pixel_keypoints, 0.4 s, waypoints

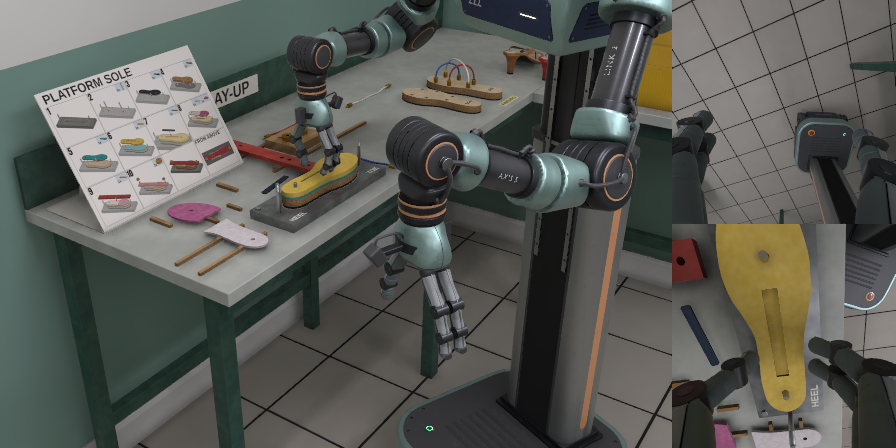R -43 -129 1727, 4 89 46, 76 27 -59, 46, tips 0 -32 145, 12 31 146, -12 31 147. L 108 121 1074, 2 88 47, -51 -40 77, 126, tips 0 75 145, 12 -74 147, -12 -74 147. Base. Camera 1584, -2 -88 -47

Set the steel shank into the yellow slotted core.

R486295489476373490501383488t500500500i500500500m500500500 L584516500550597500615678500 B500500500
